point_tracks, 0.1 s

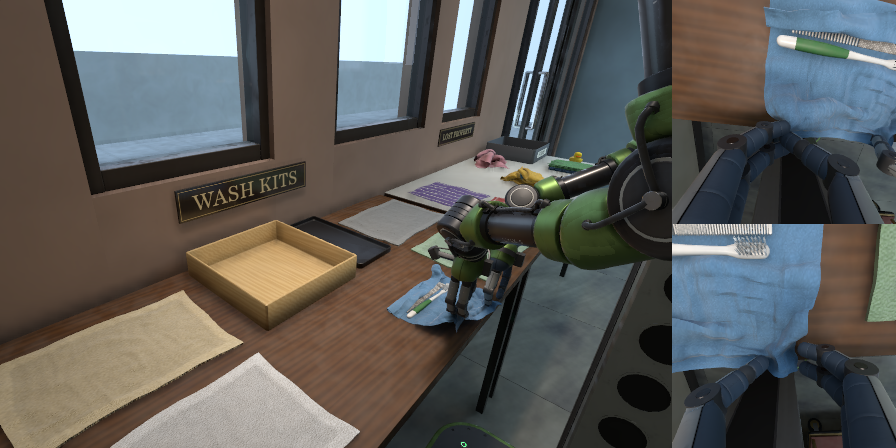R 385 177 919, -4 91 41, 63 -29 72, 32, tips 0 -25 145, 12 23 146, -12 23 146. L 262 181 787, -3 91 41, 64 -29 71, 0, tips 0 4 143, 12 -2 146, -12 2 144. Base. Camera 546, 4 -91 -41
0: (502.2, 251.9, 0.869)
1: (487.5, 299.2, 0.900)
2: (494.5, 290.2, 0.937)
3: (0.000, -0.025, 0.145)
4: (0.012, 0.023, 0.146)
5: (-0.012, 0.023, 0.146)
10: (469.2, 259.3, 0.738)
11: (460.7, 306.7, 0.794)
12: (457.0, 311.0, 0.780)
13: (0.000, 0.004, 0.143)
14: (0.012, -0.002, 0.146)
15: (-0.012, 0.002, 0.144)
base: (0.000, 0.000, 0.000)

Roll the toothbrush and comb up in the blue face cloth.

0: (502.2, 251.6, 0.869)
1: (487.6, 298.8, 0.900)
2: (494.4, 290.1, 0.936)
3: (0.000, -0.024, 0.146)
4: (0.012, 0.023, 0.147)
10: (469.2, 259.3, 0.738)
11: (460.8, 306.7, 0.794)
12: (457.0, 311.0, 0.780)
13: (0.000, -0.020, 0.127)
14: (0.012, 0.018, 0.134)
15: (-0.012, 0.019, 0.134)
